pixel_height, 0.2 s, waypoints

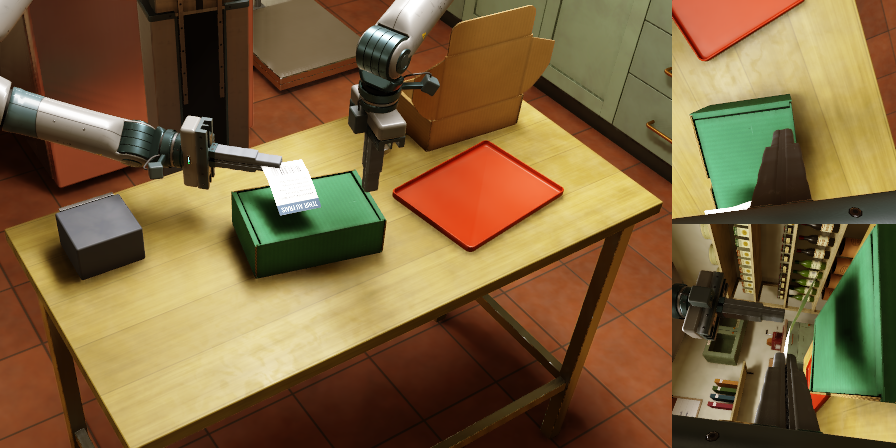R -52 1005 1306, 99 0 -16, 0 100 1, 0. L 117 988 1243, 0 100 0, 35 0 -94, 0. Base. Camera 1148, 4 66 75, 100 -6 0

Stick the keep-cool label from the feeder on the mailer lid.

R291173122500501500499 L369182160 B500500500
